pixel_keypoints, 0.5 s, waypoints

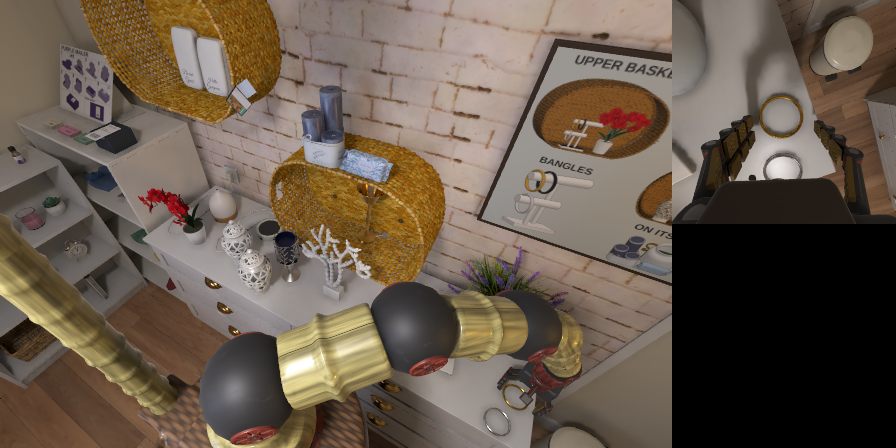R 570 536 987, 4 69 72, 65 53 -55, 94. Base. Camera 1113, 0 -71 -70

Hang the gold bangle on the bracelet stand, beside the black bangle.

R696735506664731507699776508 B500500500
